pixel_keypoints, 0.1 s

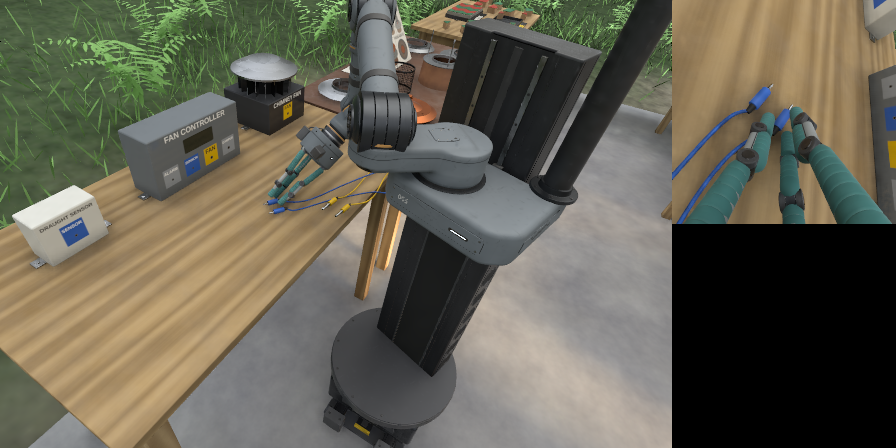R -153 -75 1024, -69 71 15, -53 -36 -77, 23. Base. Camera 1477, 8 -75 -66

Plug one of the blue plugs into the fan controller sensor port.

R471408502445463502435453502 B500500500
